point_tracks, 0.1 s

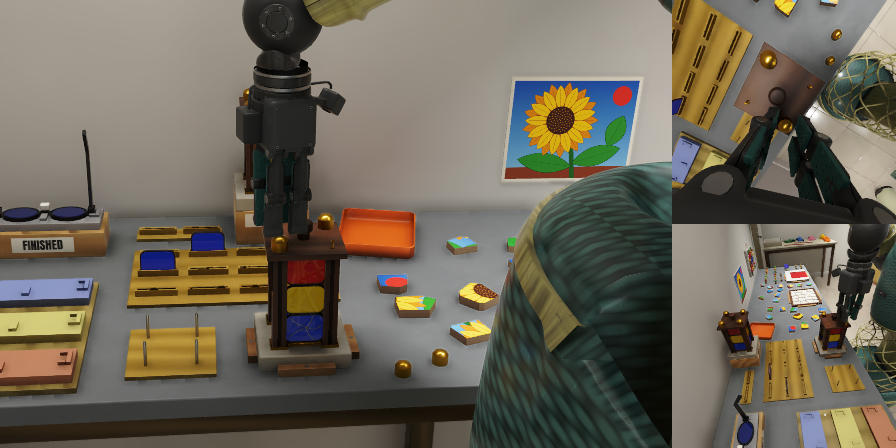R -65 -11 1100, -4 92 39, 38 38 -84, 25. Base. Camera 1426, 3 -92 -40
0: (280.7, 113.7, 1.053)
1: (273.0, 206.3, 1.119)
2: (285.8, 220.3, 1.081)
base: (0.000, 0.000, 0.000)

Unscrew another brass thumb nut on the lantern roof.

0: (281.4, 126.8, 1.056)
1: (273.7, 218.4, 1.121)
2: (286.5, 232.8, 1.084)
